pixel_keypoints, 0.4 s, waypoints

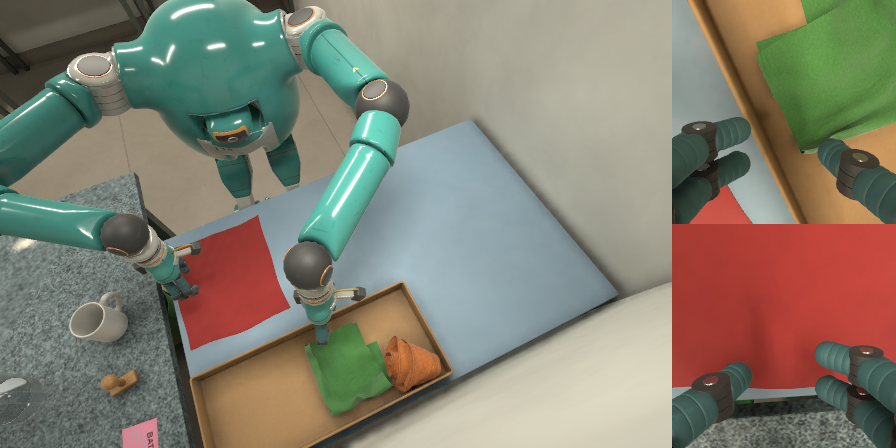R -346 128 789, 6 47 88, 40 80 -45, 37, tips 0 -28 146, 12 26 146, -12 26 147. L -20 194 697, 9 57 82, -1 82 -57, 40, tips 0 29 145, 12 -28 147, -12 -28 147. Base. Camera 833, -5 -45 -89

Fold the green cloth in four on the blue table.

R325552501349567499353595502t500500500i500500500m500500500 L485627513484675521501633511t500500500i500500500m500500500 B500500500
